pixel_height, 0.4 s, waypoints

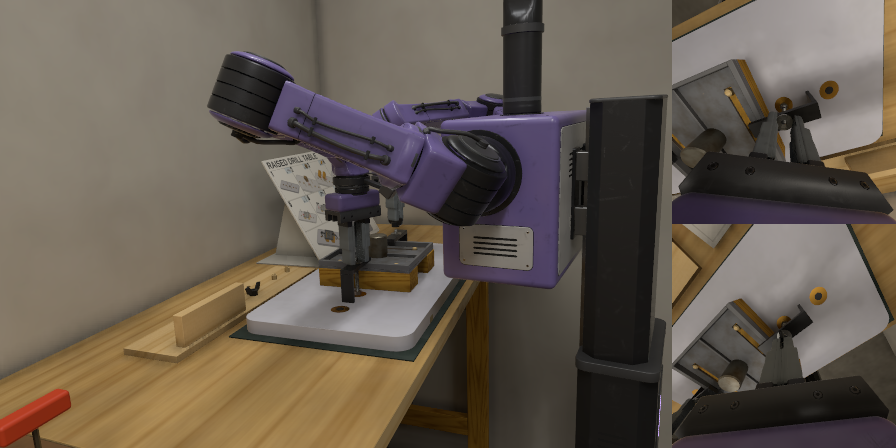R 122 231 1230, -1 100 0, 80 1 59, 3. L 22 263 1002, 0 100 0, -81 0 -59, 21. Base. Camera 363, -1 20 98, 100 6 0

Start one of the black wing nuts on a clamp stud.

R394214132500500500497 L354254103500500500510 B500500499
